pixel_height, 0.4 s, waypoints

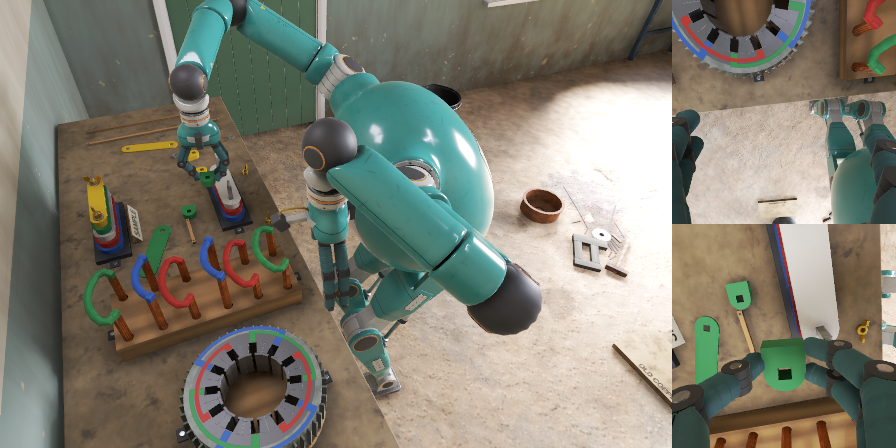R -286 687 863, 0 100 0, 97 0 24, 28, tips 0 -23 145, 12 22 147, -12 22 146. L 2 575 491, 0 100 0, -25 0 97, 126, tips 0 75 145, 12 -74 147, -12 -74 147. Base. Camera 846, 2 70 71, 100 -3 0

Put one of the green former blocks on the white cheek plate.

R219176160499480500486t500516494i500487496m500488496 L325264271 B500500500
